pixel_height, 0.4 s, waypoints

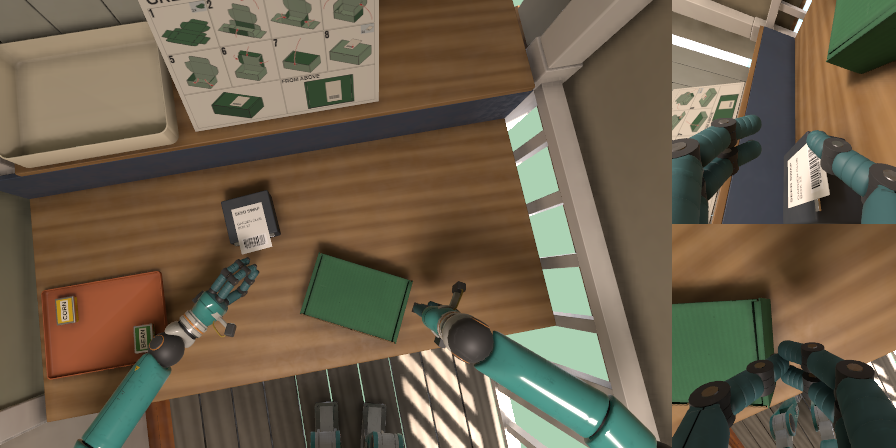R 216 935 -55, -5 99 15, 95 10 -29, 0, tips 0 -5 145, 12 4 146, -12 4 146. L -183 945 31, 69 18 70, 6 95 -30, 36, tips 0 27 145, 12 -26 146, -12 -26 146. Base. Camera 1089, 1 99 14, 100 -1 0

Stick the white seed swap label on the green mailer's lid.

R428309154t500501500i500499499m500499500 L238264091500492501501t500500500i500500500m500500500 B500500500
